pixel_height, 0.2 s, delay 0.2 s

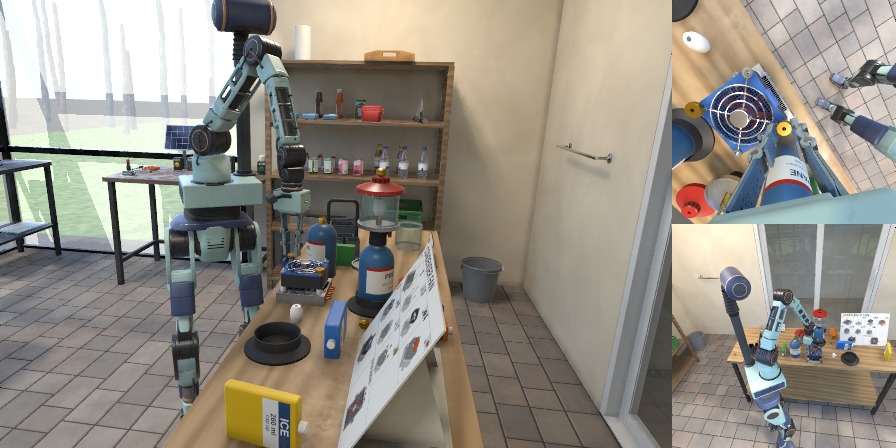R -122 448 1353, 0 100 0, -90 0 44, 24. Base. Camera 573, 1 26 97, 100 -3 0

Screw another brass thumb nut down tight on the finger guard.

R291247125500603500489
